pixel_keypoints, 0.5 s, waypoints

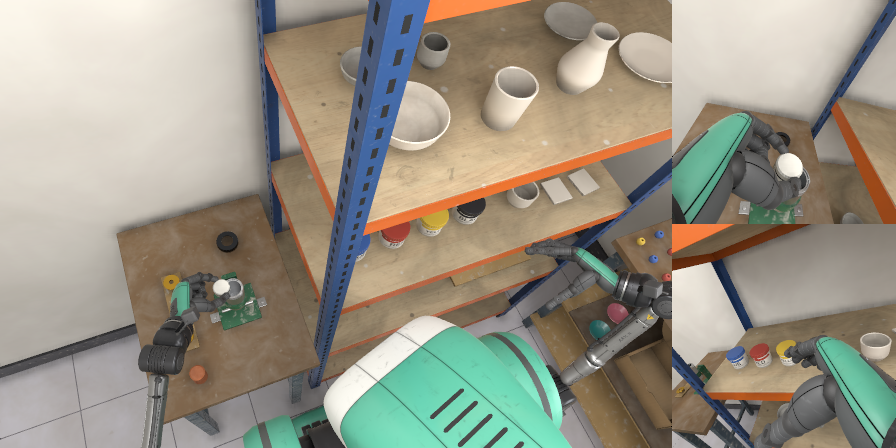R 420 108 1028, -86 34 38, -22 -92 33, 96, tips 15 -12 123, 21 106 124, 4 106 125, -13 107 122, -28 104 102. L -258 141 1101, 59 -11 80, 60 73 -34, 19, tips 15 -24 124, 16 -70 125, 6 -45 62, -10 -42 56, -22 -42 51. Camera 2058, 8 -47 -88

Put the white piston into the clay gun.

R764550500t500500500i500500500r500500500 L348609521395596523390585517t501487497i501513497m500501501r500500500l501501501
